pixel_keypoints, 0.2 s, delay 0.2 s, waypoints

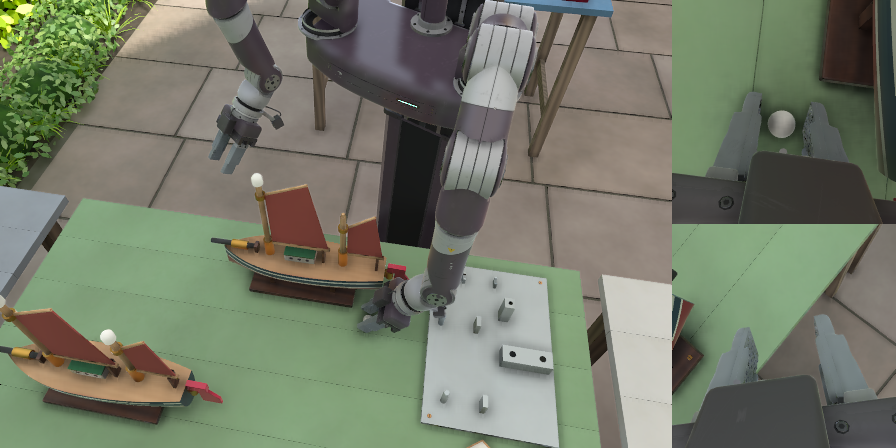R -263 -143 1197, -48 78 39, -61 -62 49, 47. L 68 203 1129, -56 40 72, 22 -77 60, 35. Base. Camera 1028, 0 -61 -79

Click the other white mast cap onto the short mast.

R407339500 L566611497530630488529643506 B500501500
